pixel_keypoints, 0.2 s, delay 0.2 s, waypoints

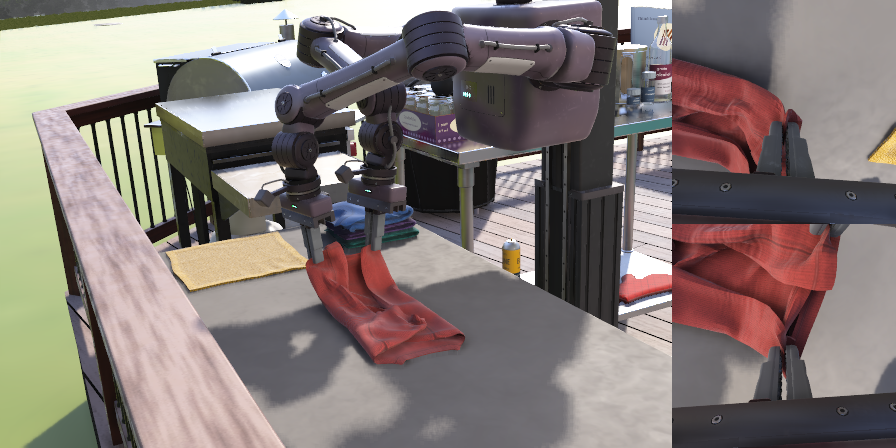R 72 37 1495, -5 97 25, -71 -21 67, 4. L -39 59 1450, 16 93 33, -57 -19 80, 4. Base. Camera 1375, -7 -95 -30

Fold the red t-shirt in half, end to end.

R543426488543519490535516487 L468445488477534486483537489 B500500500
